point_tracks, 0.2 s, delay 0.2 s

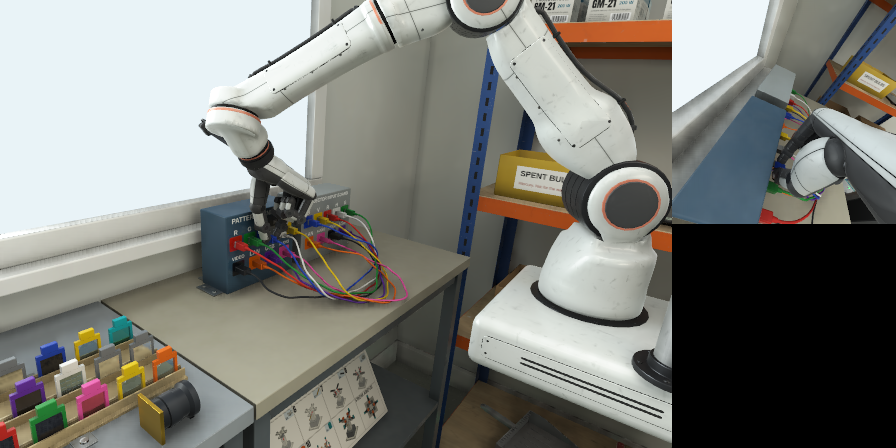R -136 20 939, -19 90 40, 71 -16 69, 0, tips 21 52 176, 23 81 178, 9 65 89, -14 61 79, -31 59 72. Base. Camera 427, 6 -95 -30
0: (278.8, 179.3, 0.891)
1: (267.2, 233.1, 0.932)
2: (274.8, 231.5, 0.946)
3: (0.021, 0.052, 0.176)
4: (0.023, 0.081, 0.178)
5: (0.009, 0.065, 0.089)
6: (-0.014, 0.061, 0.079)
7: (-0.031, 0.059, 0.072)
base: (0.000, 0.000, 0.000)

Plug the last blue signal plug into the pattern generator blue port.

0: (277.4, 179.1, 0.892)
1: (265.3, 232.0, 0.936)
2: (273.2, 230.5, 0.949)
3: (0.025, 0.077, 0.167)
4: (0.027, 0.057, 0.168)
5: (0.009, 0.064, 0.089)
6: (-0.015, 0.062, 0.078)
7: (-0.030, 0.059, 0.072)
